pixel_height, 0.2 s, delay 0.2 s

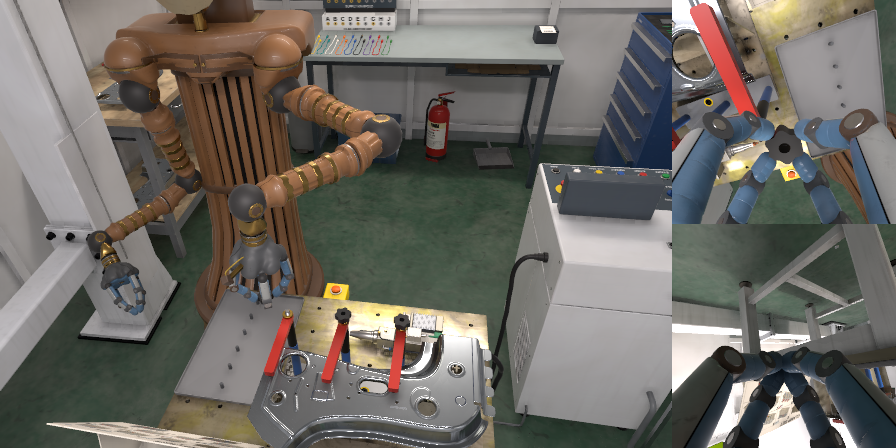R -767 1239 1143, 51 57 -64, 74 -67 -2, 6, tips 0 -14 178, 11 -2 179, 1 11 179, -10 -1 179. L -225 876 843, -1 100 0, -96 -1 -27, 35, tips 0 29 177, 27 0 178, 0 -26 177, -27 0 178. Base. Camera 1233, -3 62 79, 100 5 0

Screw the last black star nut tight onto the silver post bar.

R136308000500500500494t500502499i495499498m500497498r504501498 L286291356500494499485t500492496i483496491m500515493r516500492 B500500500
